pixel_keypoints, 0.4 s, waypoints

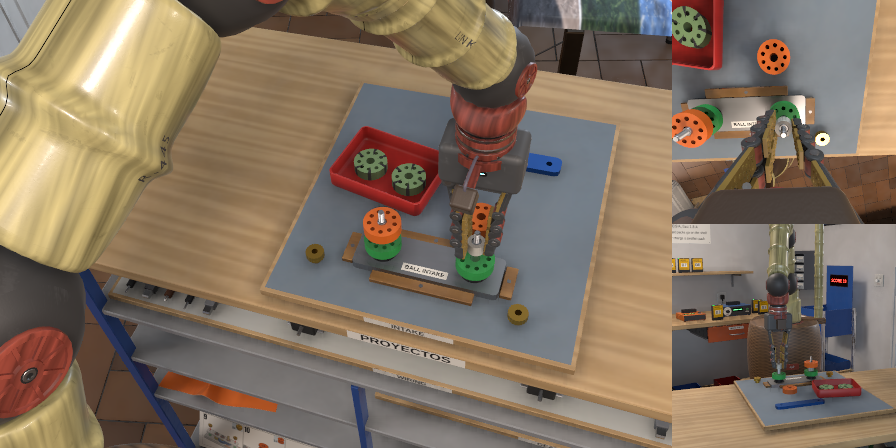R 176 18 949, 10 62 78, 94 21 -28, 20. Camera 868, -9 -62 -78

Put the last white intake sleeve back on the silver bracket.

R643439518617525518661540513
